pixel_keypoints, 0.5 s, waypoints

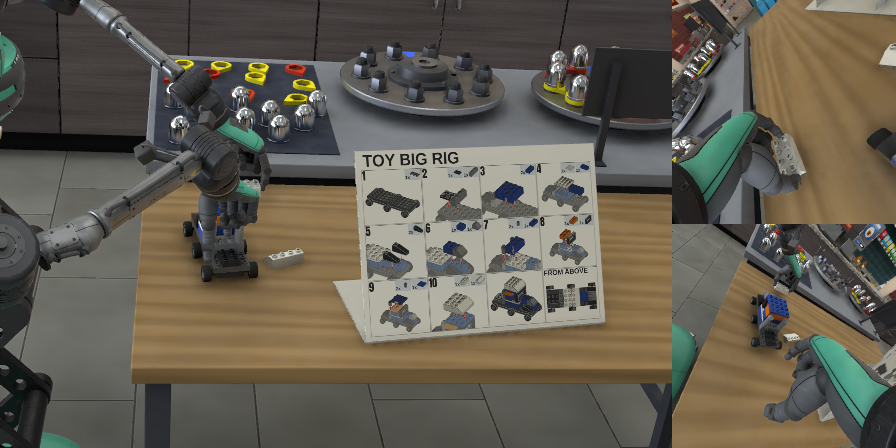R -180 27 1720, -8 89 46, 23 -43 87, 51, tips 15 2 124, 15 92 125, 6 44 74, -10 40 66, -22 39 60. L -177 -75 2145, -9 89 45, -97 2 -23, 38, tips 15 -10 124, 15 -83 126, 6 -43 66, -9 -40 58, -21 -40 53. Base. Camera 969, 8 -89 -46

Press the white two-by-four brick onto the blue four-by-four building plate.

R385419500375539501389510499t500500500i500500500m500500500l500500500 L405316447391409449414407448t502476496i502523496m500499497r499499499l500498498 B500500500
